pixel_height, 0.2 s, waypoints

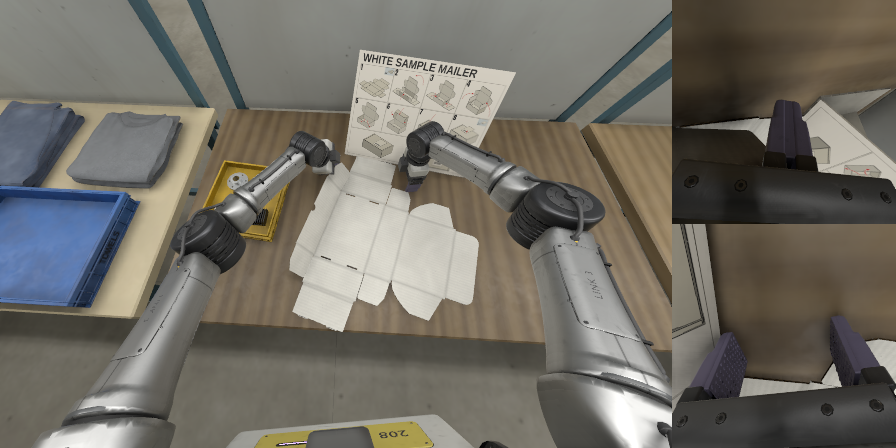R 248 630 453, 5 100 1, 8 0 -100, 78. L -9 604 491, 38 84 40, 1 -44 90, 0. Base. Head -4 66. Camera 644, 0 91 41, 100 0 0

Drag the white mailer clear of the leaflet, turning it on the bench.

R408177014500501500502 L333163039501500500500 B500500500
